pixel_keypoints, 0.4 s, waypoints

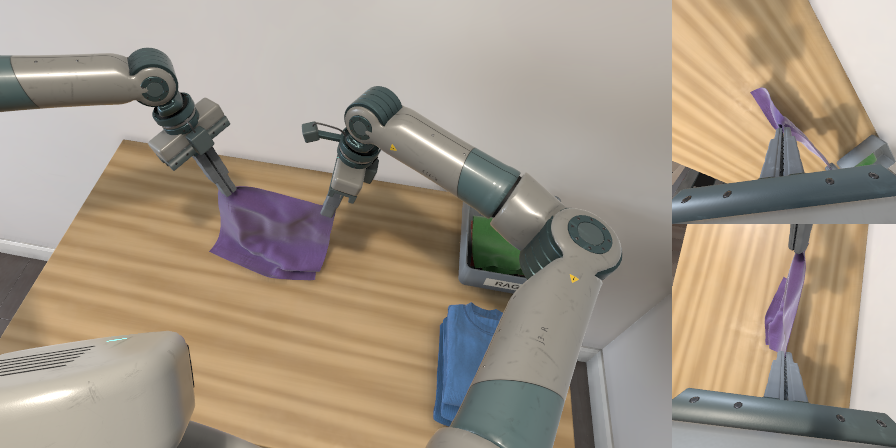R -14 -30 969, -28 52 81, 18 -80 57, 2. L -210 -71 965, 28 60 75, 69 -67 28, 2. Base. Camera 961, 2 -58 -81

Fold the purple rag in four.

R514412558496468557497459553 L371372558405426555395440555 B500500500
